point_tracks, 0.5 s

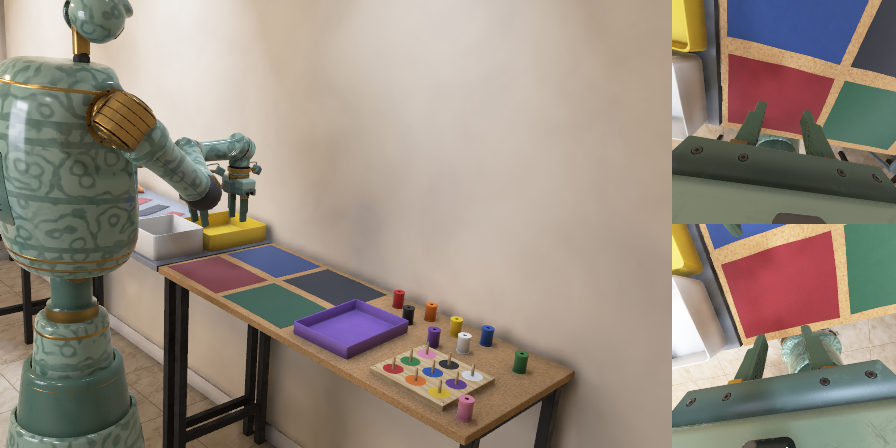R -398 -11 2040, 7 91 42, 68 26 -68, 45. L -300 -26 2123, -8 96 28, 69 25 -68, 46. Base. Camera 754, 8 -96 -28
0: (192.5, 180.9, 1.990)
1: (192.8, 216.3, 2.062)
2: (205.0, 222.0, 2.018)
10: (237.8, 176.1, 2.090)
11: (242.9, 217.2, 2.101)
12: (230.0, 212.0, 2.146)
base: (0.000, 0.000, 0.000)

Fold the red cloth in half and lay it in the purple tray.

0: (192.1, 196.2, 2.002)
1: (192.3, 230.8, 2.074)
2: (204.5, 236.9, 2.030)
10: (237.1, 190.7, 2.103)
11: (242.2, 231.5, 2.113)
12: (229.4, 226.0, 2.158)
